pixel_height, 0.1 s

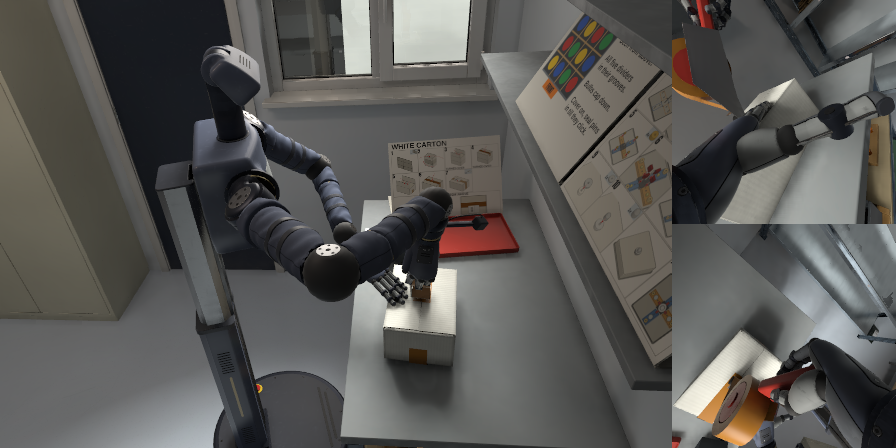R 149 775 891, -2 77 64, -20 62 -75, 16, tips 16 28 125, 20 58 124, 6 59 124, -12 49 114, -14 26 68. L 45 1026 1057, 20 94 -27, -55 33 77, 96, tips 123 -4 33, 27 -148 90, 4 -159 94, -18 -150 91, -39 -126 82. Base. Camera 1095, -4 57 82, 100 8 0

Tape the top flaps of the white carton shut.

R422290303511499498485t505546477i500480490m500490496r501499500l502500499 L377303057505500504500t500500500i502506507m501506508r498498497l497500499 B500500500
